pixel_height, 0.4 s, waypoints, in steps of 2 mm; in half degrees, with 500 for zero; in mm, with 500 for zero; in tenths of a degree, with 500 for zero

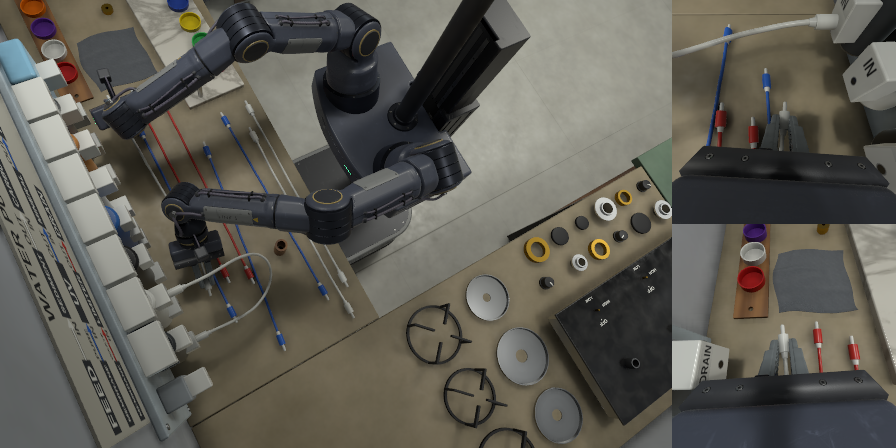R -346 1169 622, -35 77 53, 84 1 54, 14. L -91 1184 193, 21 76 -61, -94 -1 -33, 12. Base. Camera 2087, 18 94 28, 98 -18 0

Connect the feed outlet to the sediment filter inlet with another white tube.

R117092509486463504486 L236241502503546506488 B500500500
